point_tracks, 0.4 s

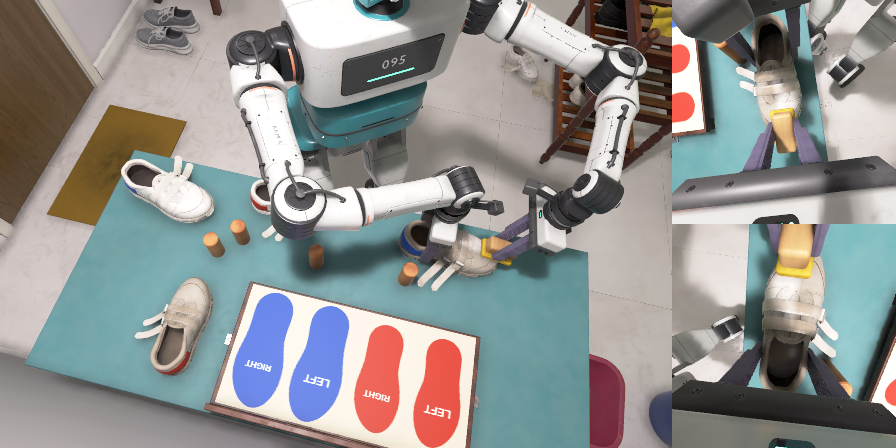R 217 39 1001, -4 41 91, -24 88 -40, 76. L 368 54 962, -34 42 84, 22 -83 51, 33. Base. Camera 961, 3 -41 -91
0: (441.3, 218.5, 0.891)
1: (430.6, 221.8, 1.020)
2: (424.5, 258.5, 0.982)
10: (537.8, 224.4, 0.861)
11: (498.8, 236.9, 0.975)
12: (498.2, 257.1, 0.948)
base: (0.000, 0.000, 0.000)

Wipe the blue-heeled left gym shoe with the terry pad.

0: (441.5, 218.6, 0.892)
1: (430.9, 223.7, 1.019)
2: (425.7, 256.9, 0.984)
10: (523.7, 239.2, 0.843)
11: (486.2, 246.0, 0.957)
12: (485.2, 254.5, 0.951)
